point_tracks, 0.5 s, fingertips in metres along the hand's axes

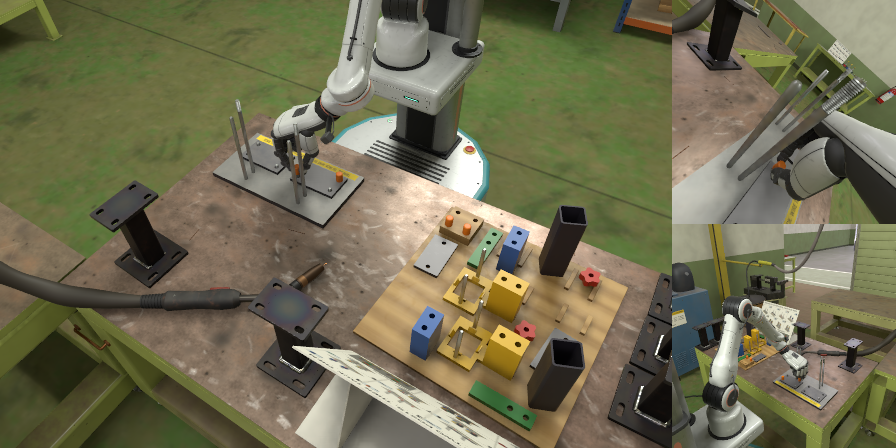R -100 -148 1353, 1 63 77, -95 -25 21, 1, tips 24 50 176, 24 81 177, 9 64 89, -14 61 80, -31 59 72. Base. Camera 981, -5 -65 -76
0: (292.5, 128.6, 1.260)
1: (299.6, 165.9, 1.350)
2: (291.8, 164.0, 1.355)
3 thumb: (0.024, 0.050, 0.176)
4 index: (0.024, 0.081, 0.177)
5 middle: (0.009, 0.064, 0.089)
6 ring: (-0.014, 0.061, 0.080)
7 little: (-0.031, 0.059, 0.072)
base: (0.000, 0.000, 0.000)

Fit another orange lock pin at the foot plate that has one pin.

0: (292.4, 129.9, 1.263)
1: (299.2, 166.9, 1.353)
2: (291.9, 165.2, 1.358)
3 thumb: (0.030, 0.088, 0.159)
4 index: (0.030, 0.046, 0.160)
5 middle: (0.009, 0.064, 0.090)
6 ring: (-0.015, 0.061, 0.079)
7 little: (-0.030, 0.059, 0.073)
